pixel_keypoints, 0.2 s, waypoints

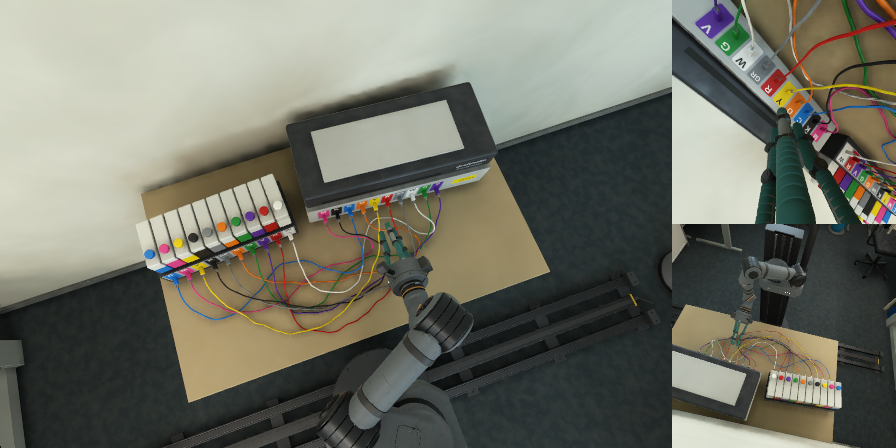R 155 23 1199, -22 -72 66, 12 65 75, 27. Base. Camera 1303, -1 -27 -96

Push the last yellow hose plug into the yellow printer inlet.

R568570476554514477554529478 B500500500
